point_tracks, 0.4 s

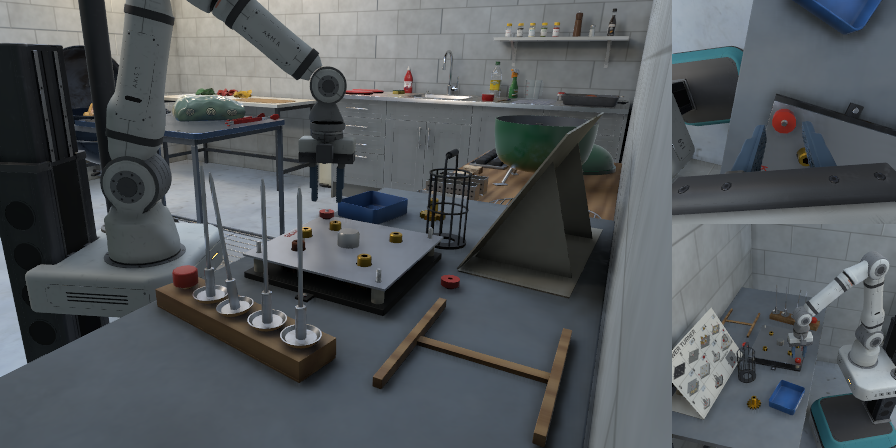R -19 -59 1044, -2 95 31, 99 6 -12, 41. Base. Camera 356, 1 -95 -31
0: (326.4, 137.2, 1.007)
1: (311.6, 194.0, 1.048)
2: (340.2, 195.4, 1.040)
base: (0.000, 0.000, 0.000)

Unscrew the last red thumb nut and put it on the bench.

0: (326.4, 148.5, 1.014)
1: (311.7, 204.4, 1.055)
2: (340.1, 205.8, 1.047)
